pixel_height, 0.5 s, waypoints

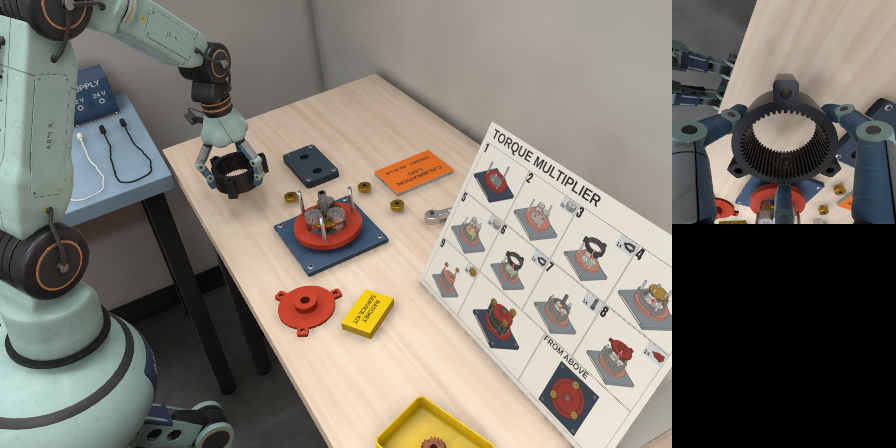R -306 714 1106, 1 100 1, 90 -1 44, 91, tips 0 -53 146, 46 27 147, -46 27 146. Base. Camera 791, -8 62 78, 99 14 0

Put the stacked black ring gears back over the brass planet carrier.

R274163137499499500485t500548483i441467467m559465466 B500500500
